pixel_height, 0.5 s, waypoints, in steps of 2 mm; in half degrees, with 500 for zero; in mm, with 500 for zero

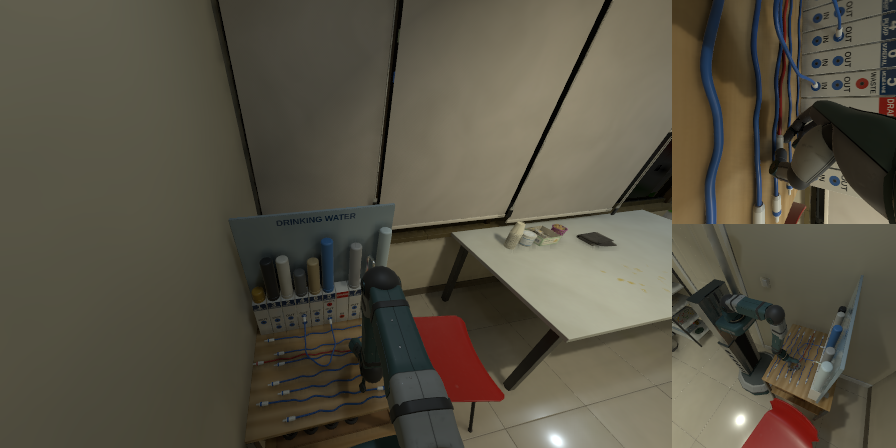R 119 967 523, 43 79 44, -70 0 71, 5, tips 18 33 106, 18 61 108, 6 44 74. Camera 1775, 0 54 84, 100 0 0

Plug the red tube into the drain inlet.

R362343404500500500499t500500501i500500500m500500500
